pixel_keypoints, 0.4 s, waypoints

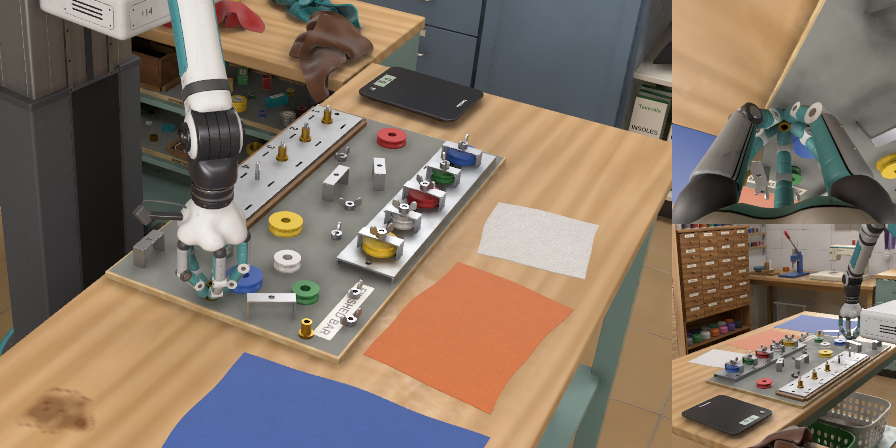R -183 91 1649, -7 85 53, 80 -27 54, 10, tips 0 -12 146, 12 -4 145, 8 11 146, -7 10 145, -11 -4 145. Camera 997, 7 -85 -53

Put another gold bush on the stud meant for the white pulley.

R379433492372542494384537491t500510494i488505492m492489493r508489492l511504493
